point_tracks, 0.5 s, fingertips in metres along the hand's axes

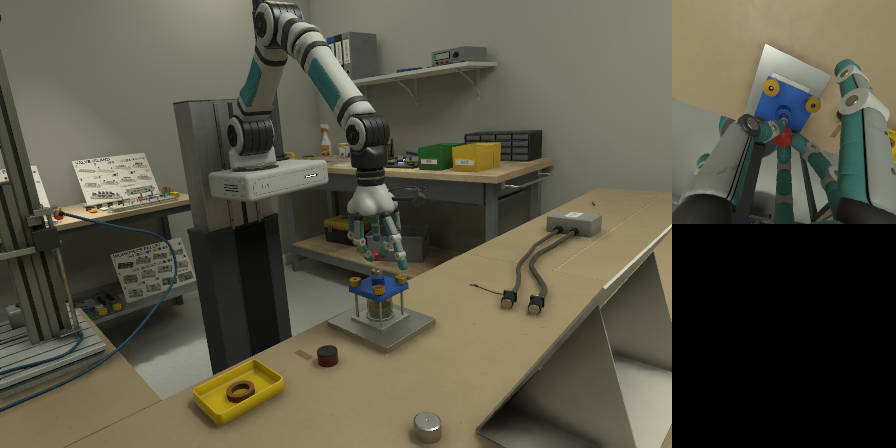R 84 62 924, 9 97 24, -98 13 -17, 15, tips 0 -14 145, 90 -29 145, 9 13 146, -10 14 146, -100 -32 140. Camera 465, -8 -97 -25
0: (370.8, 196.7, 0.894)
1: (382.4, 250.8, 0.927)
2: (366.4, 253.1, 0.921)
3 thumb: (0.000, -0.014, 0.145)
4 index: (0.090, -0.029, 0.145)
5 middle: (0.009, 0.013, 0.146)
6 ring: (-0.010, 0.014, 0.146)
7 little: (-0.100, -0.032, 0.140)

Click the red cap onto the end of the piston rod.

0: (373.3, 207.3, 0.897)
1: (381.5, 261.4, 0.928)
2: (372.1, 262.8, 0.925)
3 thumb: (0.000, 0.014, 0.123)
4 index: (0.089, -0.029, 0.145)
5 middle: (-0.008, -0.010, 0.126)
6 ring: (0.006, -0.010, 0.126)
